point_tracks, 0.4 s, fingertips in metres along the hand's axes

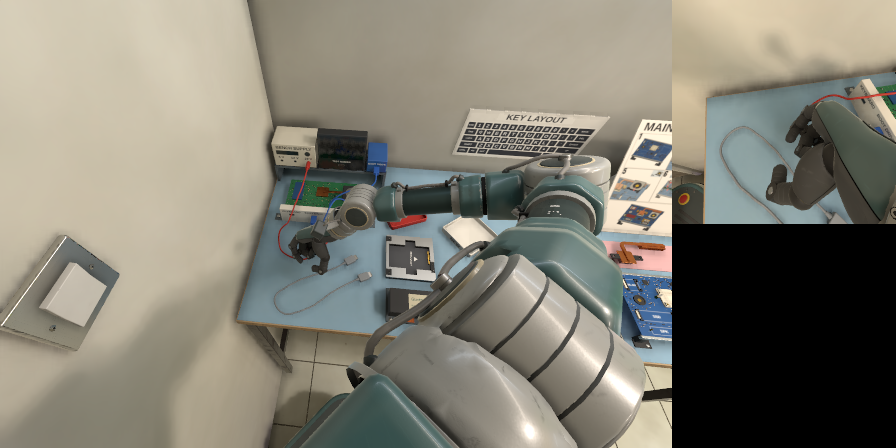R -68 105 717, -14 89 44, -78 -37 50, 18, tips 17 24 106, 17 70 107, 7 44 74, -10 40 66, -21 39 60. Base. Head -42 55. Camera 719, 0 -57 -82
0: (311.7, 222.2, 0.664)
1: (312.4, 270.5, 0.707)
2: (300.7, 263.4, 0.726)
3 thumb: (0.017, 0.024, 0.106)
4 index: (0.017, 0.070, 0.107)
5 middle: (0.007, 0.044, 0.074)
6 ring: (-0.010, 0.040, 0.066)
7 little: (-0.021, 0.039, 0.060)
base: (0.000, 0.000, 0.000)
head: (-0.739, 0.960)

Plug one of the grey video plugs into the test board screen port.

0: (309.3, 219.2, 0.668)
1: (316.4, 266.6, 0.713)
2: (302.6, 262.5, 0.727)
3 thumb: (0.017, 0.024, 0.107)
6 ring: (-0.010, 0.041, 0.066)
